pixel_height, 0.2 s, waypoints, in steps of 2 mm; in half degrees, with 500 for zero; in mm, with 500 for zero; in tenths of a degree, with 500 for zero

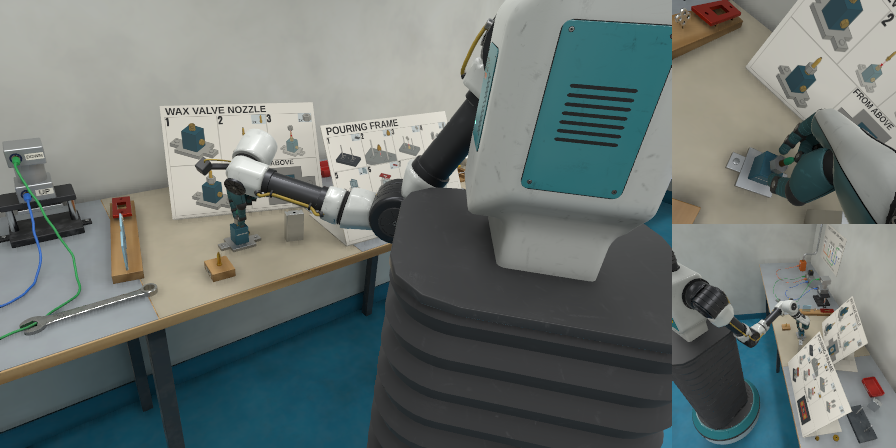R -206 490 928, 0 100 -1, -45 1 89, 15, tips 15 26 124, 15 68 126, 7 44 74, -10 40 66, -21 39 60. Base. Camera 1382, 2 47 88, 100 -5 0

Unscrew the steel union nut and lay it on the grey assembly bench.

R237216446501555499499t500500500i500500500m500500500r500500499l500500500 B500500500
